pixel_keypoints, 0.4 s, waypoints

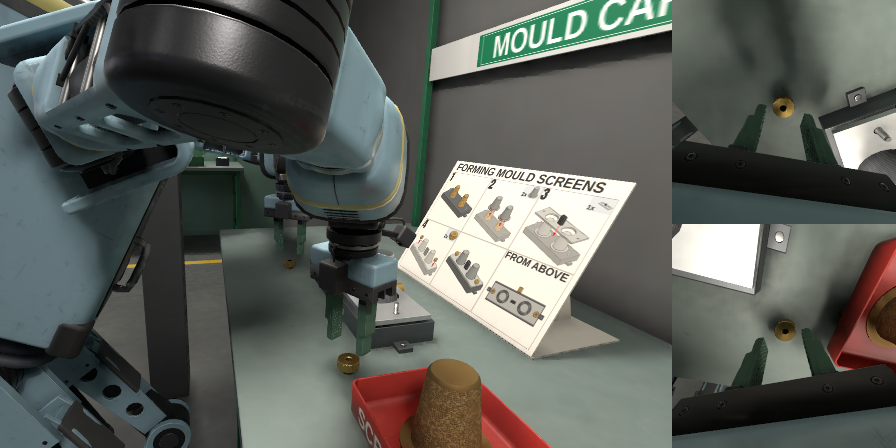R 17 152 526, -4 97 23, 70 19 -69, 44. L -109 55 921, -4 97 23, 94 11 -32, 44. Base. Camera 318, 4 -97 -23

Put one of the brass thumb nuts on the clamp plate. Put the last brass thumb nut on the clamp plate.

R514579516494687515527717516 L454482509466558509441552509 B500500500
